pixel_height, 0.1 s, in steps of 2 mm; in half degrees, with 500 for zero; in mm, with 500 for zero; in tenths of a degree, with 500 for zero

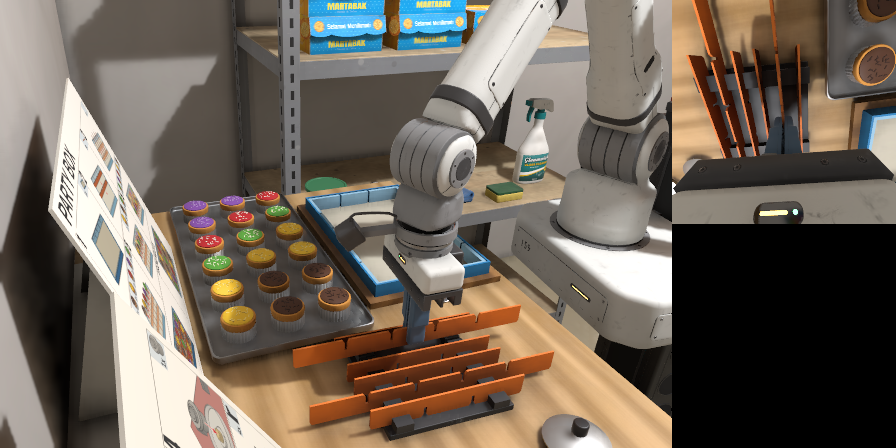R 104 428 544, 0 100 1, -32 -1 95, 1. Base. Camera 1250, 1 46 89, 100 -2 0

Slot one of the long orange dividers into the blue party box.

R412308423500502500499 B500500500
